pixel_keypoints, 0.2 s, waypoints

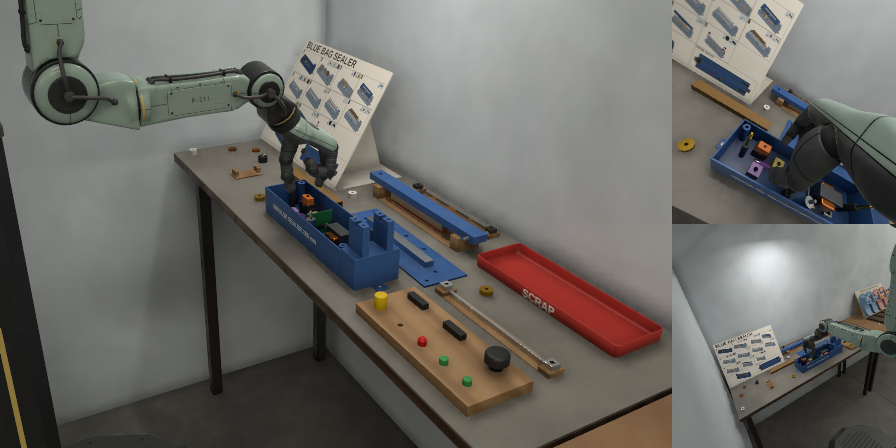R -63 -87 1496, -11 85 52, 87 -18 46, 27, tips 19 24 149, 20 89 150, 8 53 89, -13 49 80. Base. Camera 671, 2 -90 -43

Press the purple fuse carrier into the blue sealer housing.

R476356500459439499485431503t500488500i500511500m500500500r500500500
